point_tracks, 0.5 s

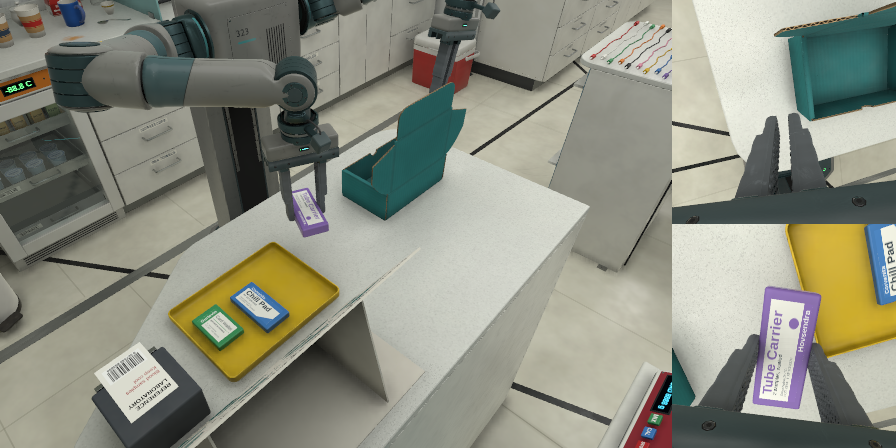R -59 -29 932, 2 75 66, -94 25 -25, 51. L 245 -325 1147, -15 84 53, -69 29 -66, 11. Base. Camera 718, -2 -74 -67
0: (300.3, 156.3, 0.853)
1: (321.8, 203.8, 0.941)
2: (287.2, 212.5, 0.923)
10: (450.6, 36.4, 1.084)
11: (433.0, 89.0, 1.137)
12: (440.0, 87.6, 1.157)
base: (0.000, 0.000, 0.000)

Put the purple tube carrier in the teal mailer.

0: (349.1, 110.1, 0.946)
1: (362.8, 162.5, 1.019)
2: (335.4, 158.2, 1.033)
10: (450.6, 36.5, 1.084)
11: (433.1, 89.1, 1.137)
12: (440.1, 87.8, 1.157)
